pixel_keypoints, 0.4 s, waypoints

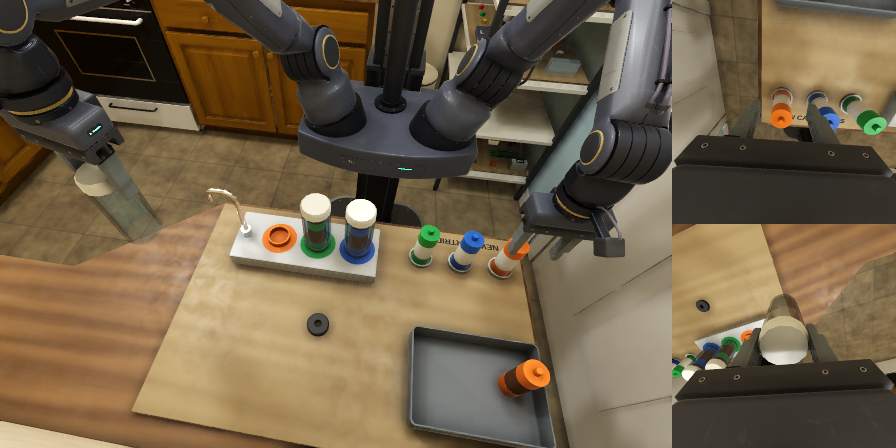R -311 -56 460, -1 58 81, -92 -31 22, 56. L 348 45 591, -1 59 81, -99 -13 8, 60. Base. Camera 660, 1 -58 -81

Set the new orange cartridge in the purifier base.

R212324500292447503254427498 L729443554670505546714513546 B500499500
